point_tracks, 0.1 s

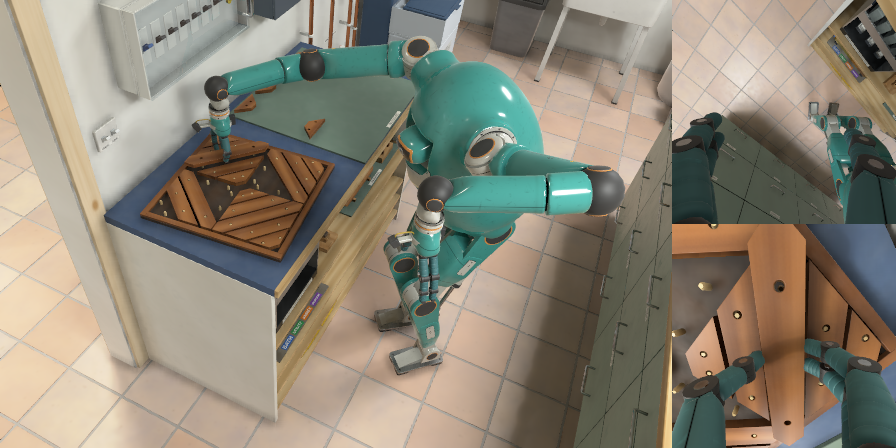R -354 -224 1805, -7 68 73, -43 -68 59, 38, tips 0 -28 145, 12 27 147, -12 27 147. L 179 104 1293, -7 69 72, -26 -71 66, 126, tips 0 75 145, 12 -74 147, -12 -74 147. Base. Camera 1209, 6 -70 -71
0: (219.1, 120.5, 1.717)
1: (225.0, 157.3, 1.787)
2: (219.1, 146.0, 1.822)
3: (0.000, -0.028, 0.145)
4: (0.012, 0.027, 0.147)
5: (-0.012, 0.027, 0.147)
10: (424.5, 232.8, 1.206)
11: (404.0, 245.3, 1.341)
12: (426.9, 294.9, 1.245)
13: (0.000, 0.075, 0.145)
14: (0.012, -0.074, 0.147)
15: (-0.012, -0.074, 0.147)
base: (0.000, 0.000, 0.000)

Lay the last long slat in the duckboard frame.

0: (218.7, 121.7, 1.721)
1: (224.2, 156.8, 1.796)
2: (219.9, 148.3, 1.822)
3: (0.000, -0.009, 0.139)
4: (0.012, 0.011, 0.143)
5: (-0.012, 0.011, 0.142)
